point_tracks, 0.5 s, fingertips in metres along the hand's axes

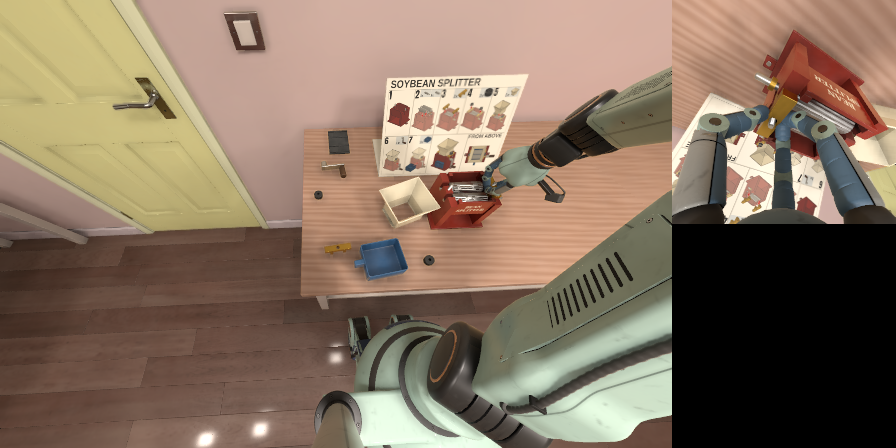R 411 -105 601, -3 21 98, -100 4 -4, 10, tips 0 -27 146, 6 1 147, -5 1 147. Base. Camera 620, 0 -46 -89
0: (527.4, 162.7, 0.483)
1: (493.8, 183.7, 0.601)
2: (483.0, 184.1, 0.600)
3 thumb: (0.000, -0.027, 0.146)
4 index: (0.006, 0.001, 0.147)
5 middle: (-0.005, 0.001, 0.147)
base: (0.000, 0.000, 0.000)

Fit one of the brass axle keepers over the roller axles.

0: (527.7, 162.7, 0.483)
1: (495.4, 183.7, 0.601)
2: (481.9, 184.1, 0.600)
3 thumb: (0.000, -0.032, 0.145)
4 index: (0.008, 0.004, 0.147)
5 middle: (-0.007, 0.004, 0.147)
